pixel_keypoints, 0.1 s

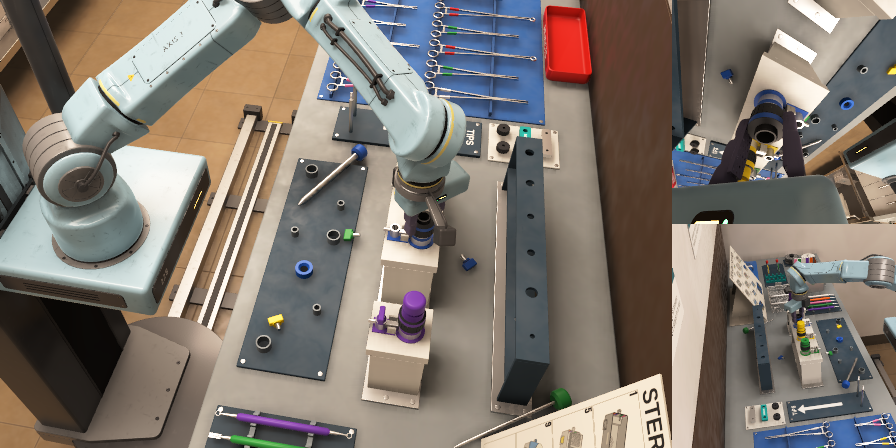R 116 2 975, 1 63 77, -87 39 -31, 34. Base. Camera 917, 0 -63 -77

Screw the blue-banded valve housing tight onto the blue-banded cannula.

R583419501595488503557516498 B500500500
